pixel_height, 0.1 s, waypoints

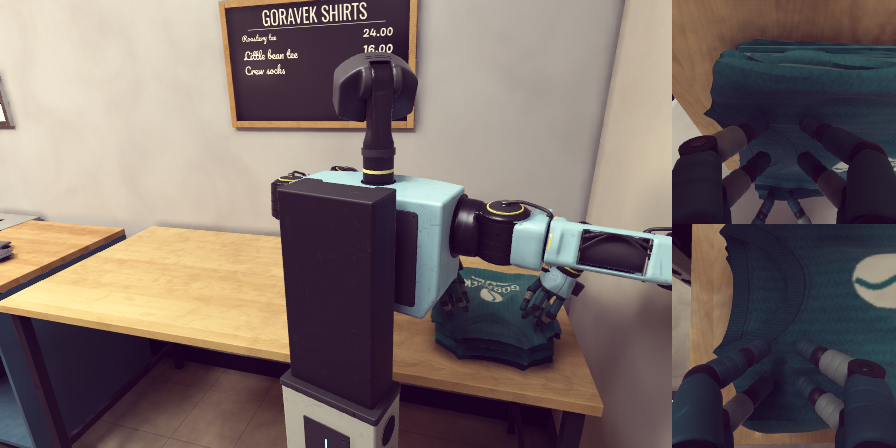R 460 560 883, -40 91 12, 31 2 95, 20, tips 18 -18 131, 19 18 131, -19 18 131, -19 -18 131. L 297 564 939, 41 91 -11, 31 -2 95, 23, tips 19 20 131, 19 -19 131, -19 -19 131, -19 20 131. Base. Camera 668, -1 34 94, 100 3 0

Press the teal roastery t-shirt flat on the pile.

R531313106500500501501t500500500i500500500m500500500r500500500 L457304103500500501501t500500500i500499500m500500500r500500500 B500500500
